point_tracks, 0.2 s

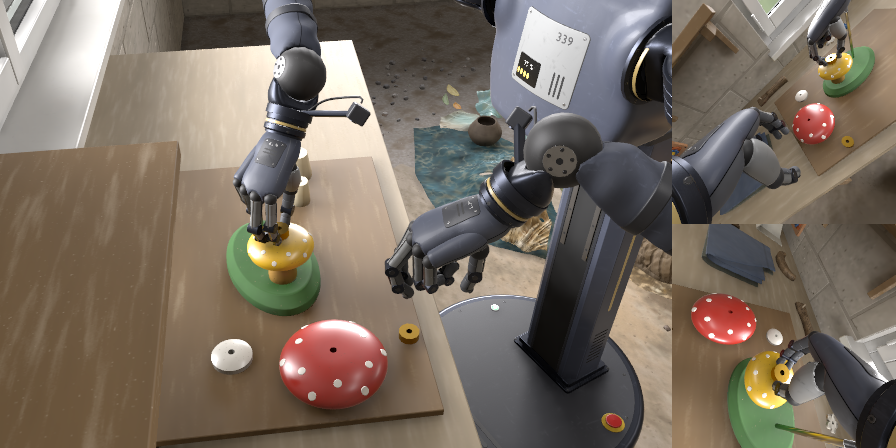R -84 6 1022, 1 77 64, -47 57 -67, 23, tips 14 28 124, 24 66 125, 6 65 125, -10 42 56, -22 41 51. L 118 69 820, 1 77 64, 100 0 -1, 54, tips 15 -12 124, 23 -81 125, 6 -81 126, -10 -40 66, -21 -39 59. Base. Camera 793, -1 -77 -64
0: (272.0, 158.8, 0.945)
1: (285.2, 218.6, 1.036)
2: (269.8, 235.4, 1.007)
3: (0.014, 0.028, 0.124)
4: (0.024, 0.066, 0.125)
5: (0.006, 0.065, 0.125)
6: (-0.010, 0.042, 0.056)
7: (-0.022, 0.041, 0.051)
10: (445.4, 201.1, 0.743)
11: (468.1, 281.9, 0.819)
12: (404.5, 282.0, 0.820)
13: (0.015, -0.012, 0.124)
14: (0.023, -0.081, 0.125)
15: (0.006, -0.081, 0.126)
16: (-0.010, -0.040, 0.066)
17: (-0.021, -0.039, 0.059)
base: (0.000, 0.000, 0.000)

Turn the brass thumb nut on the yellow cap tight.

0: (271.8, 159.1, 0.945)
1: (285.1, 223.3, 1.028)
2: (269.8, 231.1, 1.015)
3: (0.017, 0.039, 0.121)
4: (0.023, 0.061, 0.124)
5: (0.006, 0.061, 0.124)
6: (-0.011, 0.043, 0.056)
7: (-0.022, 0.042, 0.051)
10: (445.6, 201.2, 0.743)
11: (468.4, 281.9, 0.819)
12: (404.3, 282.0, 0.820)
14: (0.023, -0.082, 0.125)
15: (0.006, -0.082, 0.125)
16: (-0.010, -0.041, 0.065)
17: (-0.022, -0.039, 0.059)
